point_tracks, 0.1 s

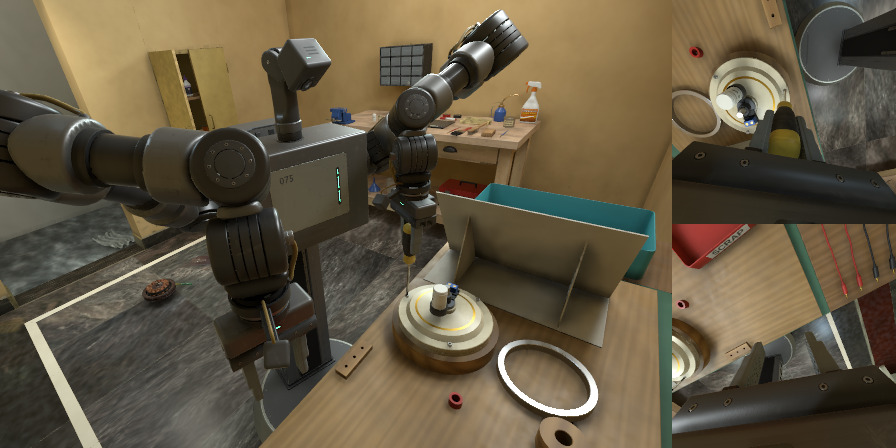R -77 205 441, 7 88 48, -83 32 -47, 56. L 169 46 733, 8 87 48, -32 -44 84, 29. Base. Camera 634, -7 -87 -48
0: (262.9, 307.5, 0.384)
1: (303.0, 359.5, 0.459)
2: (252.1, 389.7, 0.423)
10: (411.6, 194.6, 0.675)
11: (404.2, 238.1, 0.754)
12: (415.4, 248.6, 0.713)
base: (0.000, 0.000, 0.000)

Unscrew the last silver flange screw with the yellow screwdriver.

0: (263.1, 308.2, 0.384)
1: (303.2, 360.1, 0.459)
2: (252.3, 390.3, 0.423)
10: (411.4, 195.4, 0.679)
11: (405.7, 242.6, 0.742)
12: (413.7, 245.1, 0.731)
